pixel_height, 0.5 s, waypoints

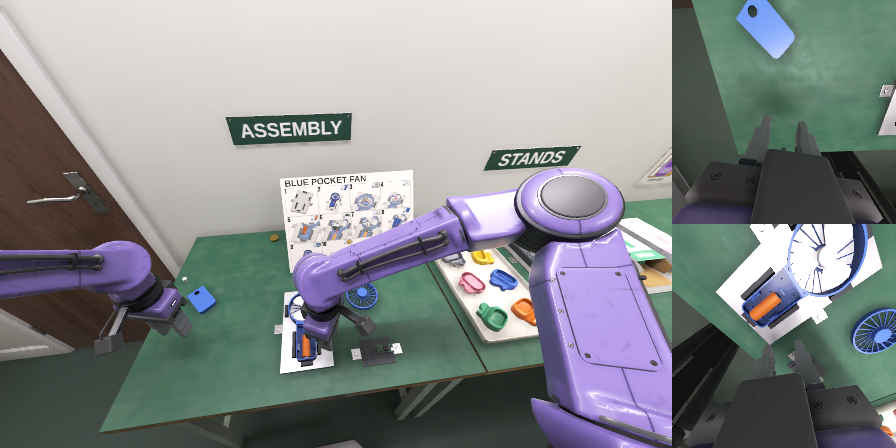R -15 520 223, 7 100 -3, 34 0 94, 30. L -353 492 230, 0 100 0, 99 0 -11, 36. Base. Camera 595, 0 64 76, 100 0 0

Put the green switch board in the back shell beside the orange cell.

R377338074487601487500 L175327103500500500500 B500500500
